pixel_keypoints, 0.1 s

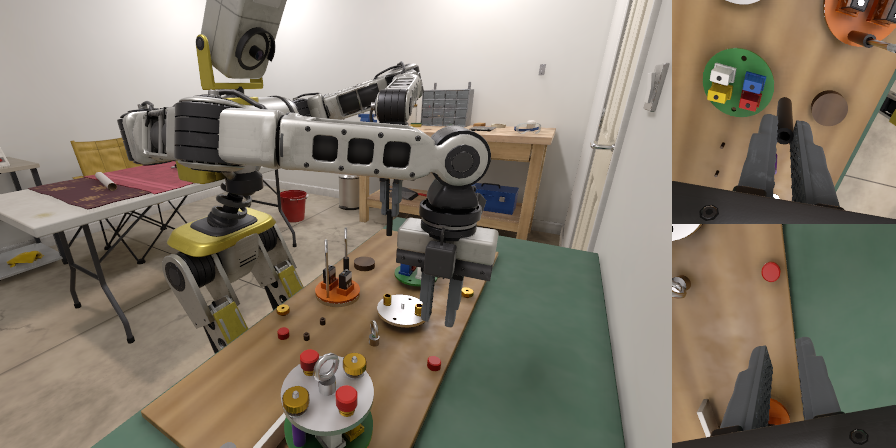R 137 118 461, 2 93 36, 89 15 -42, 20. L 116 -31 735, 3 93 37, -87 -16 47, 12. Base. Camera 424, -2 -93 -36

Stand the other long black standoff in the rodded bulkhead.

R610506500 L535381450529469449538471456 B500500500
